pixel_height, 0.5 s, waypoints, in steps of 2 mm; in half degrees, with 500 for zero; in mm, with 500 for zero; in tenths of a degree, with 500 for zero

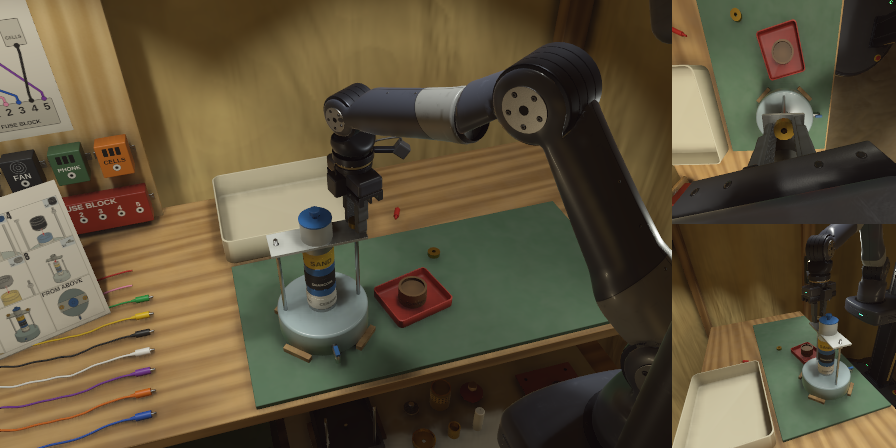R 2 700 850, 0 100 0, 49 0 -87, 25. Base. Camera 1761, -3 64 77, 100 5 0

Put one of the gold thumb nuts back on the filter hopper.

R355220530500614500494
